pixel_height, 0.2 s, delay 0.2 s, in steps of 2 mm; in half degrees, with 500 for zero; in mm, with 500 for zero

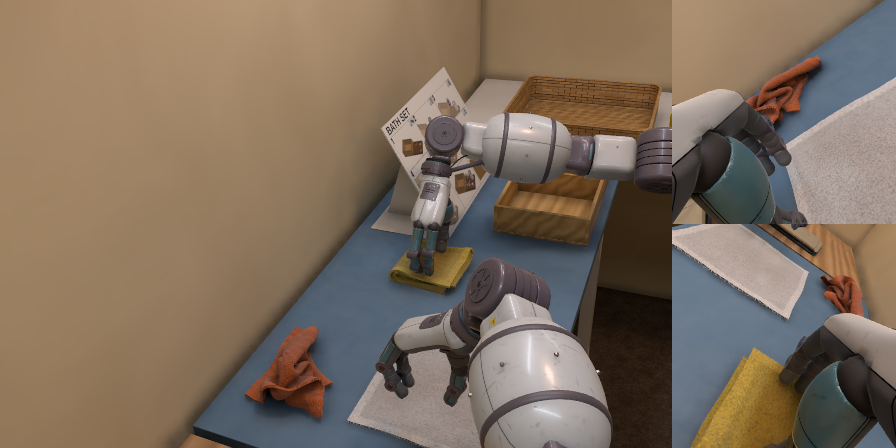R 139 851 1293, 0 100 -3, -48 -2 -88, 70, tips 21 13 153, 30 103 155, 6 103 155. L 78 789 833, -2 100 1, 89 2 -46, 52, tips 21 -22 153, 30 -94 155, 6 -95 154. Camera 1693, -4 50 86, 100 8 0

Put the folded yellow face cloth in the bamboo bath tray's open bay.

R433256419500500500500t500500500i500500500m500501500 L427387452500500500501t500500500i500500500m500501500
